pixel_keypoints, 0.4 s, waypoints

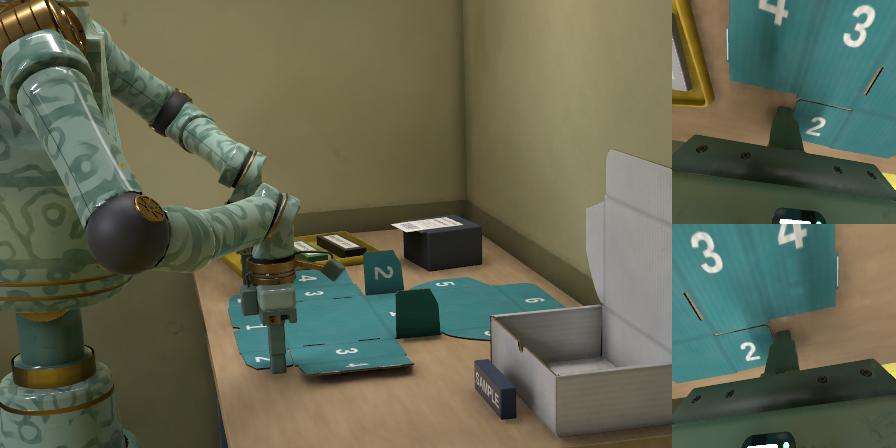R -80 194 1554, 5 98 21, 17 20 -97, 0. L -151 110 1956, 4 98 21, 17 20 -96, 0. Base. Camera 1377, -5 -98 -21

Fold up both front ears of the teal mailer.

R437572504440692505441699505 L410486496415588495414584496 B500500500
